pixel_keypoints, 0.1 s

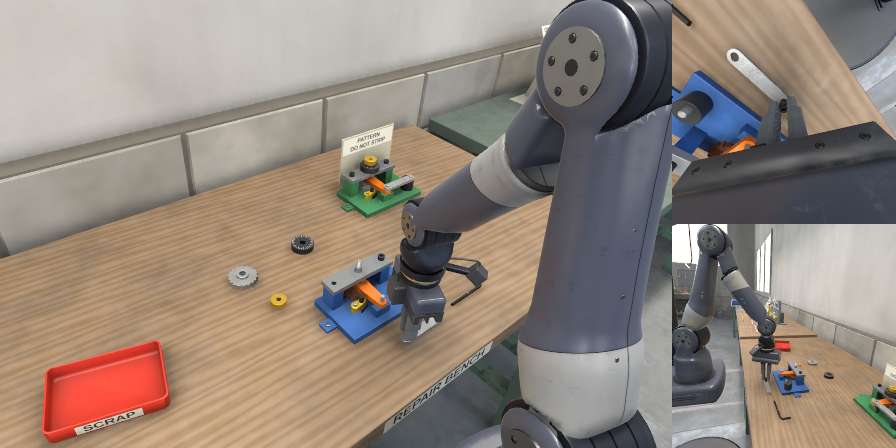R 122 175 801, -5 80 60, 19 59 -78, 11. Base. Camera 641, 5 -80 -59

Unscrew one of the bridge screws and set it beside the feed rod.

R582576501567641508575671495 B500500500
